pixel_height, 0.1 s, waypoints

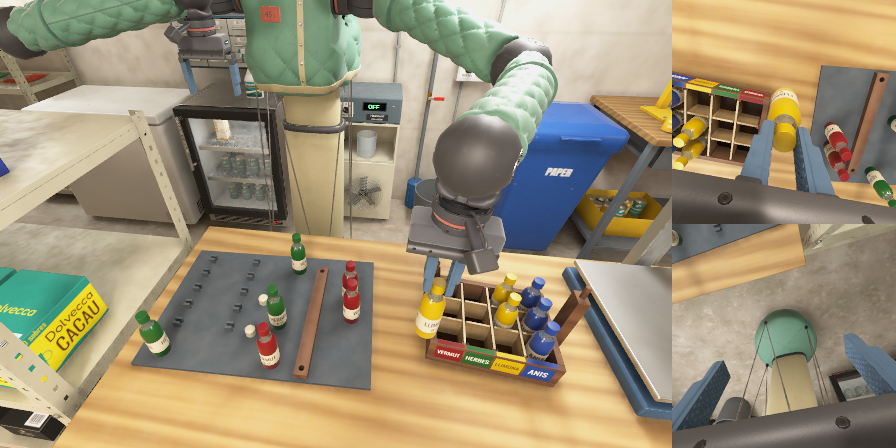R -309 245 856, 0 100 0, -98 0 18, 110. L 150 372 321, 0 100 0, -97 0 25, 20. Base. Camera 643, 0 62 78, 100 1 0

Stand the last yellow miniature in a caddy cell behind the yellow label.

R214088398500500500500 L489279268500500500481 B500499500
